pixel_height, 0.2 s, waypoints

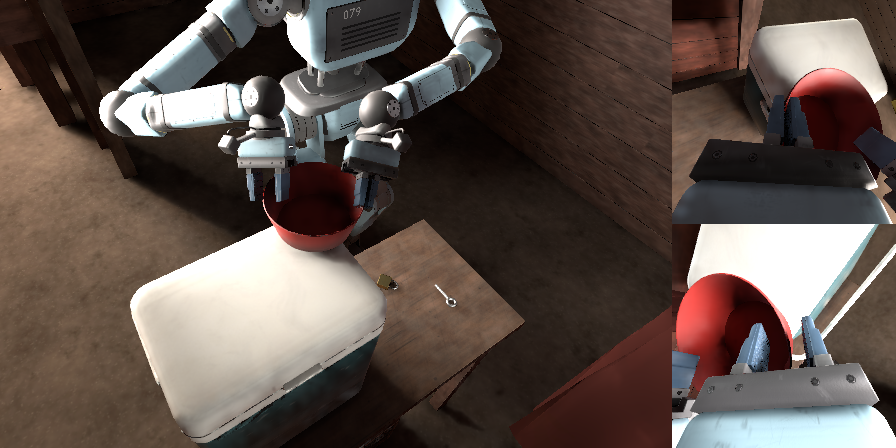R -100 584 542, 6 77 -63, -94 25 21, 42. L 76 573 520, -15 55 -82, -97 -25 1, 5. Camera 1089, 3 78 63, 100 -4 0

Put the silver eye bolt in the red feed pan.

R268193505500500500515 L363200516500500500495
